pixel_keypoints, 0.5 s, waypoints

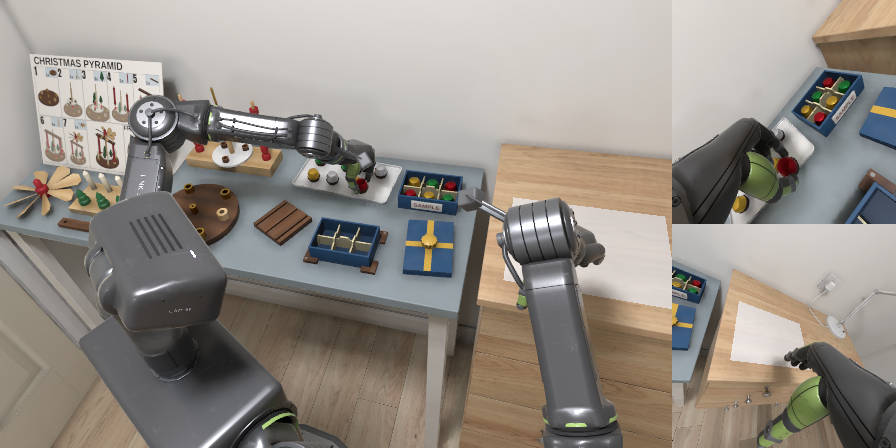R 305 76 740, 11 68 72, 71 -56 42, 96, tips 15 -12 123, 21 106 124, 4 106 125, -13 107 122, -28 104 102. L 58 -92 1142, 12 67 74, -61 64 -47, 14, tips 15 -26 124, 15 -67 125, 6 -43 69, -9 -41 62, -21 -40 56. Base. Camera 848, -11 -68 -72

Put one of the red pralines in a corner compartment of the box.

R724492500685614500727542500 L500407460504474465505464462t500497499i500503499m500500500r500500500l500500500 B500500500
